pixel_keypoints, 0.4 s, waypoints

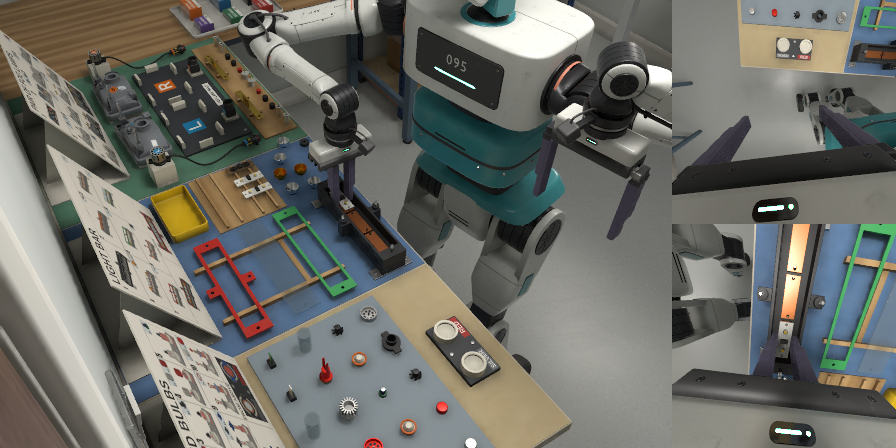R 13 -63 1506, 2 70 71, -86 37 -34, 23. L 390 -26 1081, 2 70 72, -68 -52 52, 128. Base. Camera 1908, -2 -70 -72

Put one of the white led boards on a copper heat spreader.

R504401504511457503499465505 L756390501 B500500500
